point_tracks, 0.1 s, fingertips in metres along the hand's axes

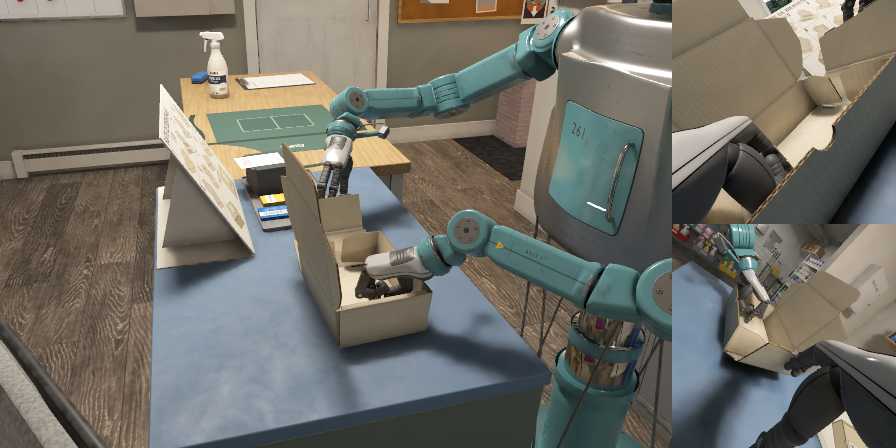R -1 -48 1203, -7 97 23, -30 21 -93, 96, tips 15 -12 123, 21 106 124, 4 106 125. L 65 136 987, -23 78 58, 97 22 10, 0, tips 21 -44 81, 17 -47 124, 6 -43 75. Base. Camera 1430, 0 -89 -45
0: (338.3, 142.9, 1.174)
1: (342.2, 195.6, 1.257)
2: (325.8, 204.9, 1.148)
3 thumb: (0.015, -0.012, 0.123)
4 index: (0.021, 0.106, 0.124)
5 middle: (0.004, 0.106, 0.125)
10: (393.0, 249.3, 0.918)
11: (378.4, 302.8, 0.988)
12: (367.2, 300.5, 0.986)
13 thumb: (0.021, -0.044, 0.081)
14 index: (0.017, -0.047, 0.124)
15 middle: (0.006, -0.043, 0.075)
base: (0.000, 0.000, 0.000)

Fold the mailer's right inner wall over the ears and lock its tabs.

0: (338.7, 139.4, 1.155)
1: (342.0, 192.8, 1.238)
2: (328.2, 202.7, 1.128)
3 thumb: (0.015, -0.012, 0.124)
10: (392.3, 252.6, 0.920)
11: (378.5, 305.8, 0.991)
12: (367.3, 303.6, 0.989)
13 thumb: (0.021, -0.044, 0.082)
14 index: (0.016, -0.053, 0.126)
